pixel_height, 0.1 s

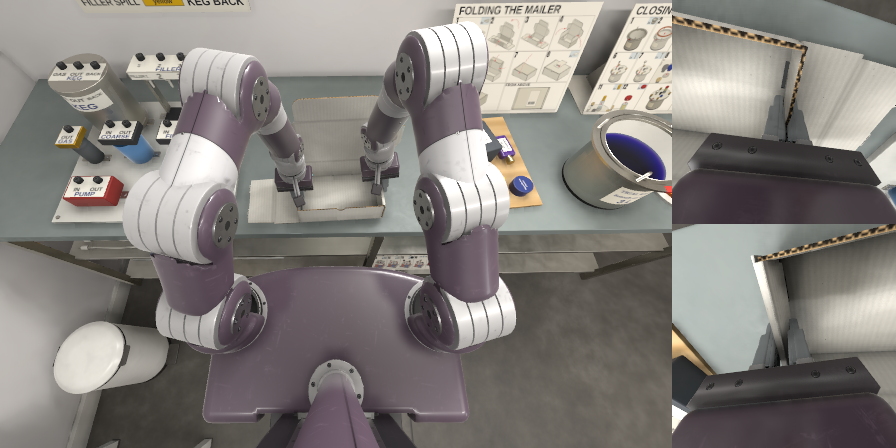R 126 704 429, 15 99 0, -99 15 -6, 17. L -109 729 410, 0 100 1, -100 0 -6, 6. Base. Head 0 66. Camera 745, 0 91 40, 100 0 0

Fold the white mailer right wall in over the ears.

R379187035501500493496 L298196015500500500494 B500500500
